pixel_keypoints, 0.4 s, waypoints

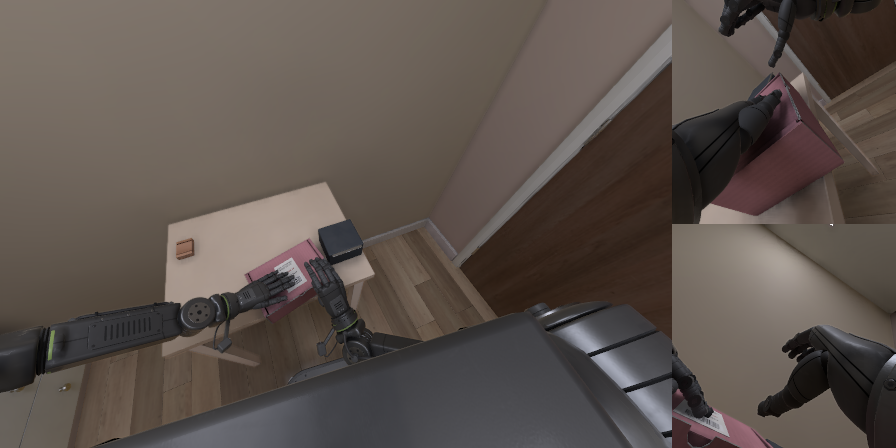R -61 130 568, -56 -52 65, -9 -74 -67, 71, tips 12 -3 105, 18 81 106, 3 80 106, -11 81 102, -24 81 89. L -185 222 642, 21 43 88, -76 63 -12, 26, tips 46 -87 62, 23 -121 81, 4 -130 84, -15 -122 81, -34 -105 70. Base. Head -15 54. Camera 1472, 0 -59 -81

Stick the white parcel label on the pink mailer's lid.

R502629501478587496472559506t500500500i500499500m500500500r500500500l500499500 L405588537422607530433596527t500500500i499501502m498502501r499503504l500500500 B500500500
